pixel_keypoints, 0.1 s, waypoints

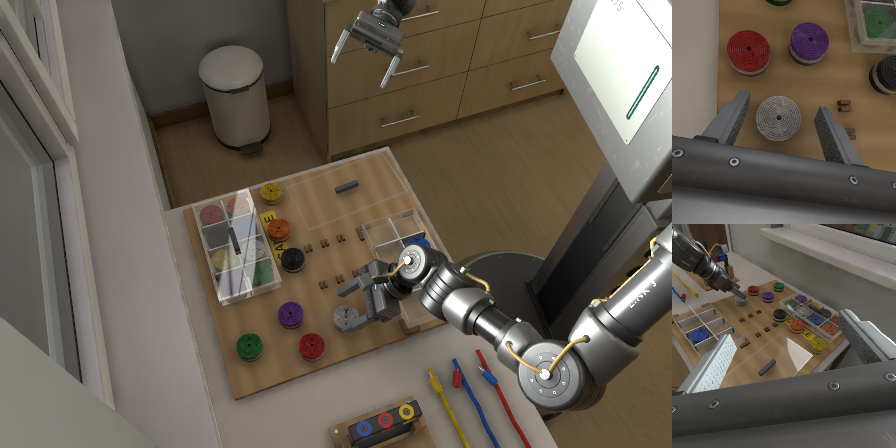R 54 -339 1229, -41 88 -25, -90 -44 -7, 110. L 22 177 1156, -67 48 56, -13 -83 55, 70. Base. Camera 1852, 0 -55 -83

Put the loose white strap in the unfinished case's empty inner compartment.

R544204500 L552592502506598502513657503 B500500500
